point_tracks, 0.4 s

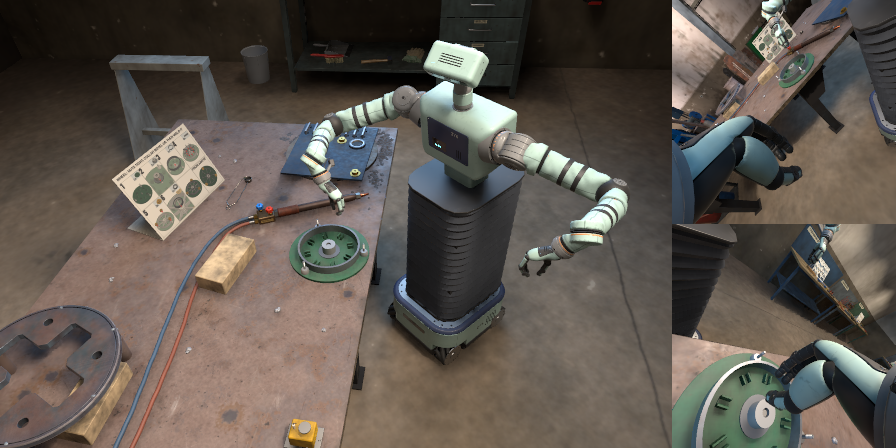R 2 -52 1848, 7 75 66, 62 49 -62, 19, tips 13 23 104, 17 56 105, 4 55 105. L 565 137 1466, 7 74 67, 98 9 -20, 19, tips 13 -24 104, 18 -56 106, 3 -55 105. Base. Camera 1361, -7 -74 -67
0: (333.3, 181.8, 1.768)
1: (332.2, 205.9, 1.860)
2: (338.9, 211.1, 1.835)
3: (0.013, 0.023, 0.104)
4: (0.017, 0.056, 0.105)
5: (0.004, 0.055, 0.105)
10: (540.8, 240.9, 1.386)
11: (539.6, 271.7, 1.462)
12: (525.4, 270.3, 1.470)
13: (0.013, -0.024, 0.104)
14: (0.018, -0.056, 0.106)
15: (0.003, -0.055, 0.105)
base: (0.000, 0.000, 0.000)

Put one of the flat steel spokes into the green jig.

0: (329.6, 167.2, 1.851)
1: (328.4, 191.0, 1.942)
2: (335.6, 195.4, 1.919)
3: (0.013, 0.023, 0.105)
10: (540.8, 240.8, 1.386)
11: (539.7, 271.6, 1.462)
12: (525.3, 270.2, 1.470)
15: (0.004, -0.055, 0.105)
